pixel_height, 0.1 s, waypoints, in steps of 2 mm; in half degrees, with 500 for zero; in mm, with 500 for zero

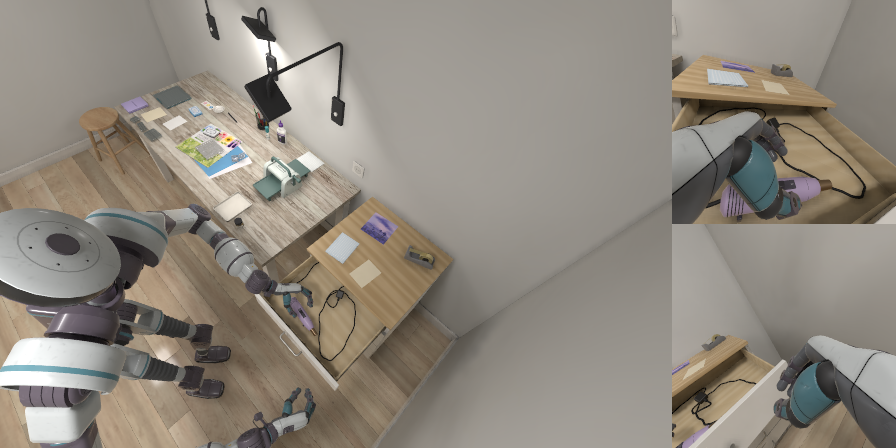R -53 1389 128, 18 55 82, 98 -1 -21, 14, tips 21 41 153, 30 75 155, 6 75 155. L -78 1429 482, 43 69 -58, -80 -1 -61, 65, tips 22 -15 153, 30 -100 155, 5 -101 154. Camera 2176, 5 83 56, 100 -6 0

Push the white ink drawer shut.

R303384379501497499499t500500500i500499500m500500500 L300295416497484498501t500500500i500500500m500501500
